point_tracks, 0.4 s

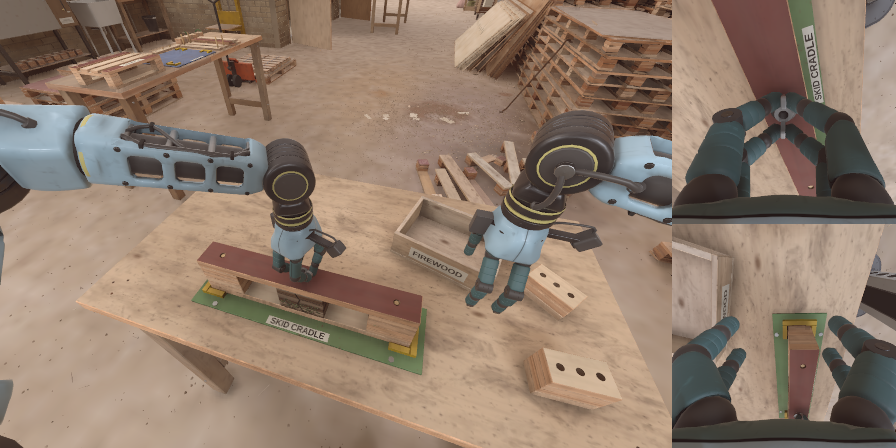R 237 82 430, 0 70 71, -30 68 -67, 84, tips 19 -50 131, 19 50 131, -19 50 131, -19 -50 131. L -65 86 510, 0 71 71, -56 59 -59, 0, tips 19 7 131, 19 -8 132, -19 -8 130, -19 7 130. Base. Camera 564, 0 -71 -71
0: (518.8, 221.1, 0.345)
1: (480.1, 250.0, 0.465)
2: (484.5, 302.2, 0.395)
3: (0.019, -0.050, 0.131)
4: (0.019, 0.050, 0.131)
5: (-0.019, 0.050, 0.131)
6: (-0.019, -0.050, 0.131)
10: (294.3, 223.8, 0.425)
11: (297.6, 271.6, 0.505)
12: (304.2, 264.5, 0.516)
13: (0.019, 0.007, 0.131)
14: (0.019, -0.008, 0.132)
15: (-0.019, -0.008, 0.130)
16: (-0.019, 0.007, 0.130)
base: (0.000, 0.000, 0.000)

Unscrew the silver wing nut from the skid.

0: (519.3, 221.5, 0.344)
1: (480.3, 250.3, 0.464)
2: (484.8, 302.6, 0.394)
4: (0.019, 0.050, 0.132)
5: (-0.019, 0.050, 0.132)
6: (-0.019, -0.050, 0.132)
10: (294.1, 222.5, 0.423)
11: (301.7, 271.1, 0.501)
12: (299.6, 262.8, 0.515)
13: (0.019, -0.015, 0.118)
14: (0.019, 0.025, 0.108)
15: (-0.019, 0.022, 0.109)
16: (-0.019, -0.023, 0.110)
